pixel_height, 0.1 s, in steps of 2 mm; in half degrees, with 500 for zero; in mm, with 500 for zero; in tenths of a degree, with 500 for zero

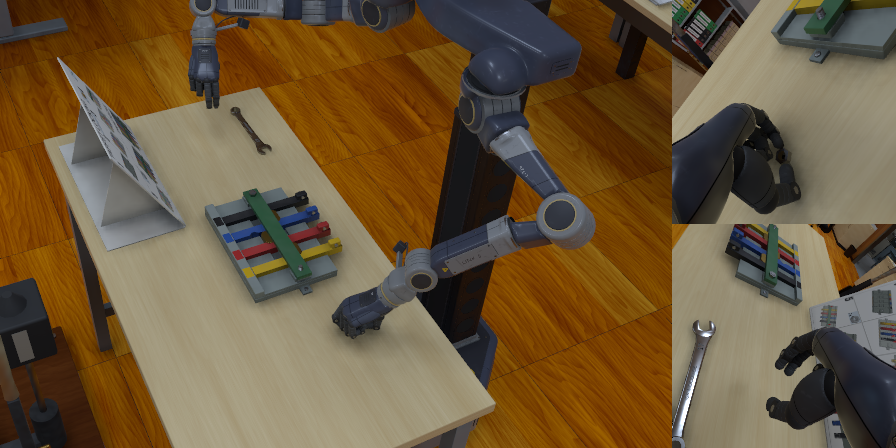R -251 1335 1845, 0 100 0, 10 0 -99, 35, tips 14 22 124, 24 71 125, 7 71 126, -10 40 66, -22 39 59. L 122 1462 1194, 0 100 0, 100 0 5, 11, tips 17 -28 105, 18 -65 106, 6 -44 73, -10 -40 65, -21 -39 59. Base. Camera 2307, 4 69 72, 100 -5 0

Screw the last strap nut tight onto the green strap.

R211097486500500500499t500500500i500499500r500500500l501501499 L356329423500500500504t500503501i499496501m500500502r500500501l500500501 B500500500
